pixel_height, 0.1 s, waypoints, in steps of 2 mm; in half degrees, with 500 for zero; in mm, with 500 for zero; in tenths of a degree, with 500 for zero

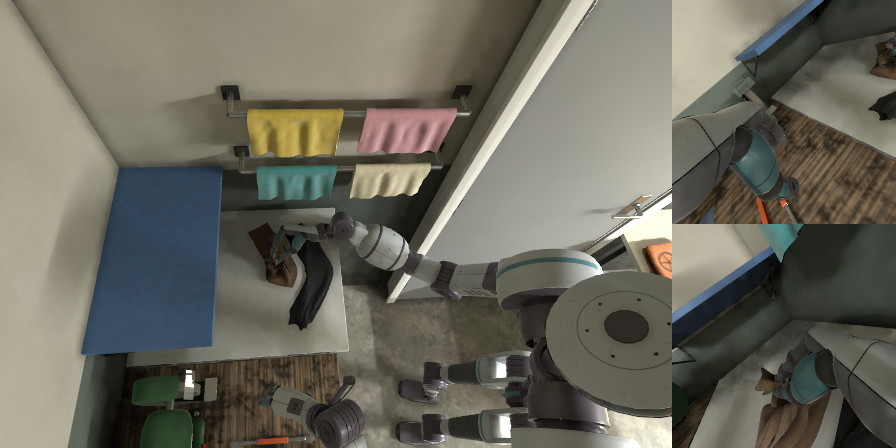R -102 1277 572, -57 38 -73, -80 -4 60, 0, tips 21 46 154, 31 65 155, 6 64 155. L -27 1186 101, -6 100 2, 96 6 -29, 62, tips 21 -17 153, 30 -99 154, 6 -99 154. Base. Camera 2227, 7 87 48, 100 -8 0

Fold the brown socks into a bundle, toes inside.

R275256474500500500552t500473499i499529500m500526500 L289402520499501501501t500500500i500500500m500500500 B500500500
